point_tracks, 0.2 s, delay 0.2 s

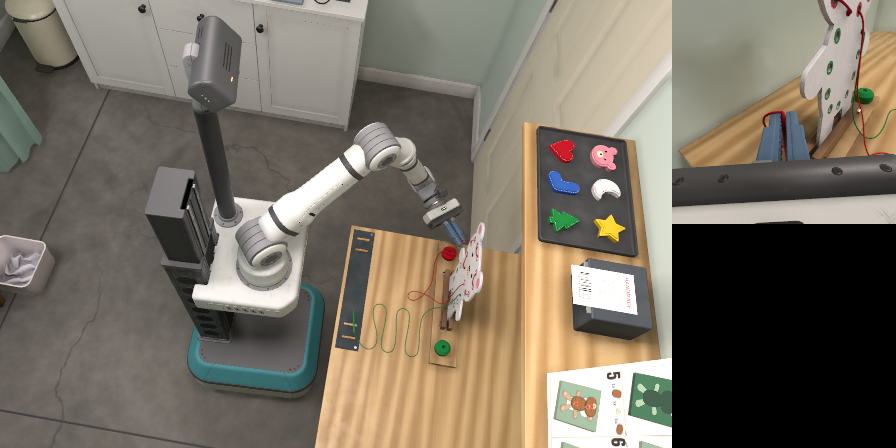R 374 52 1663, 49 84 -21, -86 43 -29, 4. Base. Camera 1615, 7 -46 -89
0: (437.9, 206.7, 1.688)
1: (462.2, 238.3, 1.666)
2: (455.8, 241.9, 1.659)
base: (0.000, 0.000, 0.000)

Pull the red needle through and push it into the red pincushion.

0: (436.7, 209.6, 1.704)
1: (460.2, 241.3, 1.682)
2: (455.0, 244.1, 1.676)
